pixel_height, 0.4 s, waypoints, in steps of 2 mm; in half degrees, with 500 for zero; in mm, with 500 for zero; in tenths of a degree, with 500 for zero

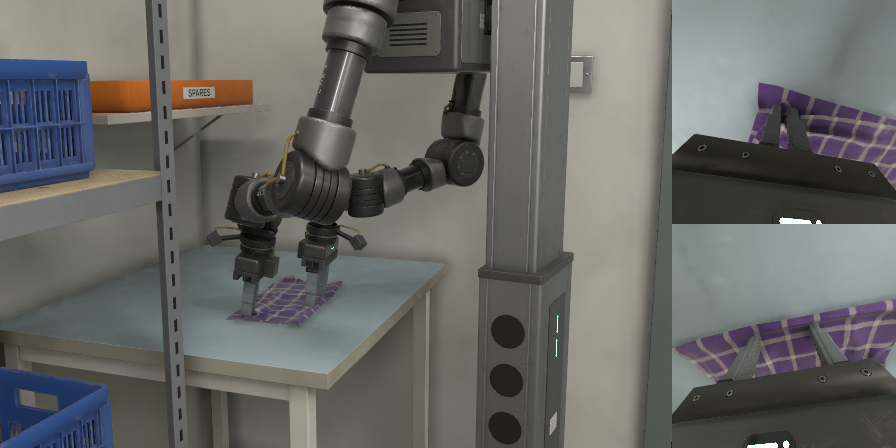R -47 441 1574, -12 99 3, -25 0 -97, 69. L -178 440 1484, -17 98 10, 21 -6 97, 10. Base. Camera 1236, 0 18 98, 100 1 0

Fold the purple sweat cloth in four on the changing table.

R315295397500500500501 L248307397500500500497 B500500500
